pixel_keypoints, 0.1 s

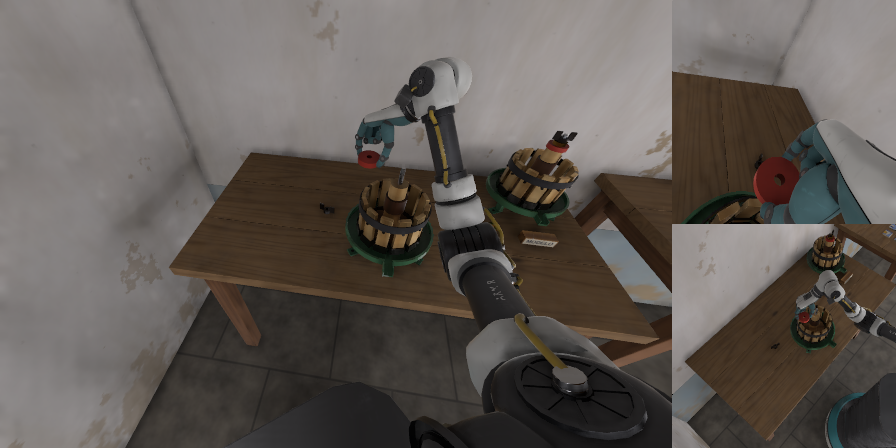R 83 -168 631, -19 75 63, -70 -55 45, 33, tips 16 13 124, 15 77 125, 6 45 63, -10 43 56, -22 42 51. Base. Head -26 43. Camera 632, 3 -69 -72

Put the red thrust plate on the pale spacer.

R572308451561394457548386446t500520497i503481496m500500500r500499500l501500501 B500500500 E500500
